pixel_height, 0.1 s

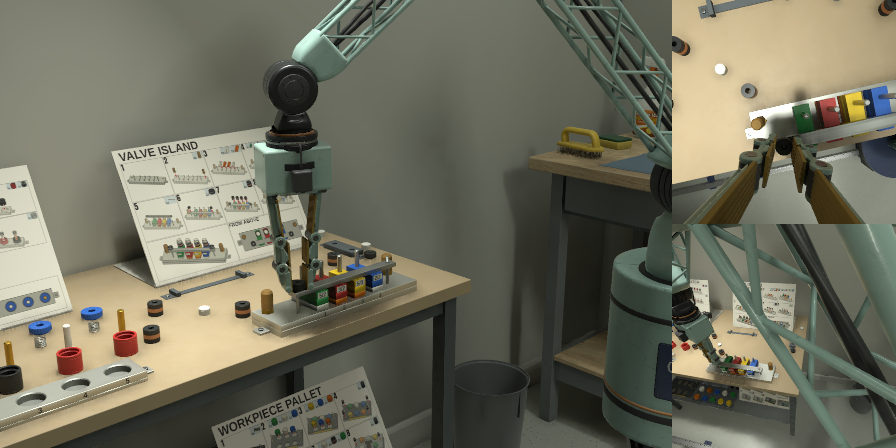R -80 525 1451, 0 100 1, 94 -1 34, 26. Base. Camera 621, -1 28 96, 100 2 0

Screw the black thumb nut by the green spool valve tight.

R295275096500541501474
